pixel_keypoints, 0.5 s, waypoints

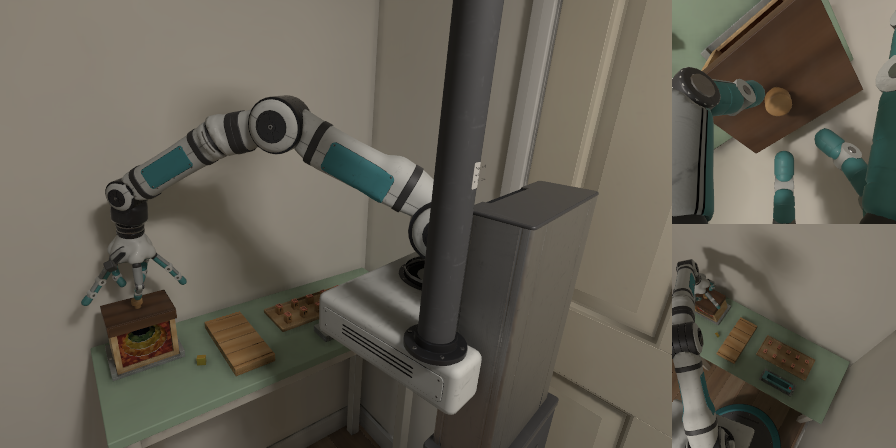R -504 155 1002, -16 90 42, -57 -43 70, 56, tips 0 -37 146, 106 -35 135, 21 28 146, -21 29 146, -108 -35 133. Camera 711, 2 -94 -34

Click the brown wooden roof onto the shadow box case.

R313504466303578473297538473t500494500i506498495m505506500r495506500l496499496
